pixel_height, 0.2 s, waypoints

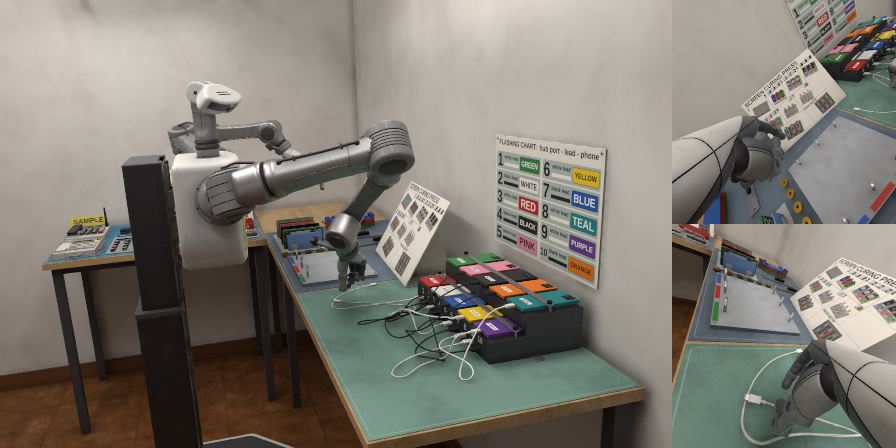R 2 587 1560, -14 99 3, 43 3 90, 6, tips 17 35 122, 19 67 124, 7 47 80, -11 43 71. L -136 352 1982, 0 100 0, -100 0 0, 0, tips 27 -86 102, 31 -119 131, 6 -43 70, -10 -41 63. Base. Camera 633, -1 24 97, 100 5 0

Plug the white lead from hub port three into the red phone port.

R344293028493492503500t500500500i500500500m500500500r500500499 L302187282t500500501i500500500m501500499r500500500 B500500500
